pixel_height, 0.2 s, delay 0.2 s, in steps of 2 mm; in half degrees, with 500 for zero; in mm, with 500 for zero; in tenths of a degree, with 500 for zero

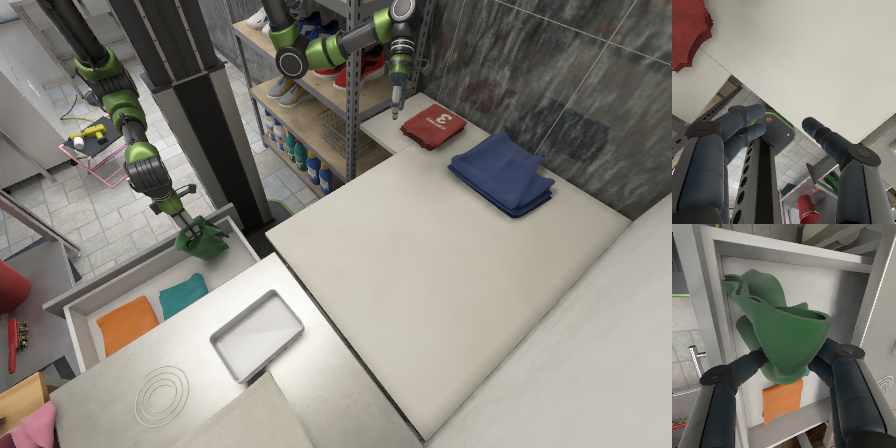R -451 778 519, 26 93 -26, 66 -37 -66, 11, tips 0 -14 142, 12 14 146, -12 15 146. L 165 575 809, 3 99 -16, -23 -15 -96, 40, tips 0 29 145, 12 -28 147, -12 -28 146. Base. Camera 1710, -2 82 57, 100 2 0

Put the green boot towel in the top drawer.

R197240449503495504489t500518492i500484493m500481492 L395108568500500500499t500500500i500500500m500500500 B500500500
